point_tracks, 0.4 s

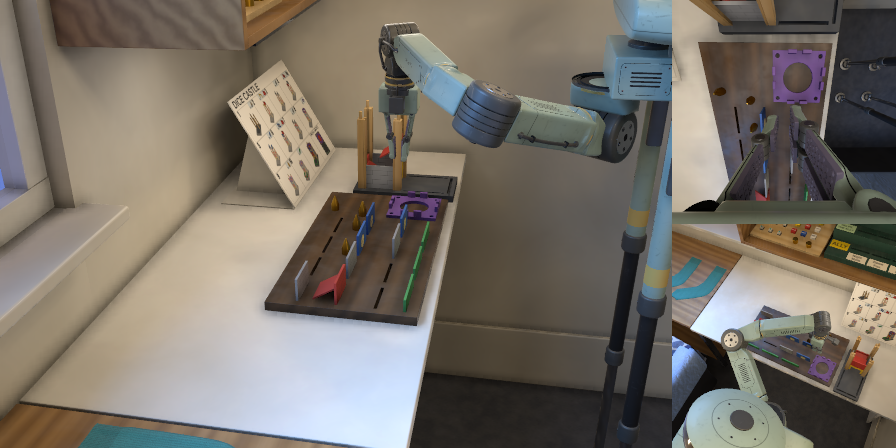R 140 -163 1710, 2 90 44, 97 8 -22, 14. Base. Camera 770, -3 -90 -43
0: (398.5, 97.2, 1.658)
1: (390.3, 149.1, 1.714)
2: (405.5, 150.0, 1.706)
base: (0.000, 0.000, 0.000)

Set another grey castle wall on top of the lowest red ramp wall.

0: (397.3, 132.1, 1.596)
1: (389.0, 185.0, 1.652)
2: (404.7, 186.0, 1.644)
